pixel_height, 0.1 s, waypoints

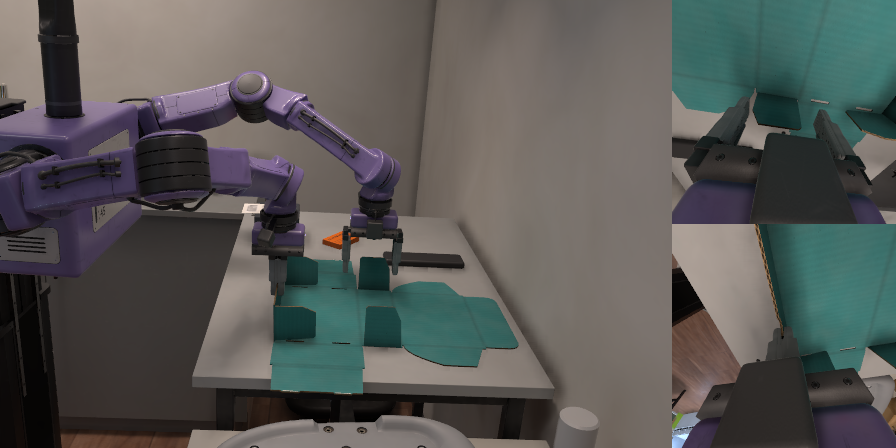R -80 537 1161, 1 100 1, 100 -1 1, 3. L 104 548 1310, 0 100 0, -100 0 -1, 94. Base. Camera 603, 2 33 94, 100 -6 0

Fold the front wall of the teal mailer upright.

R278290059500500501498 L367265056500500500500 B500500500
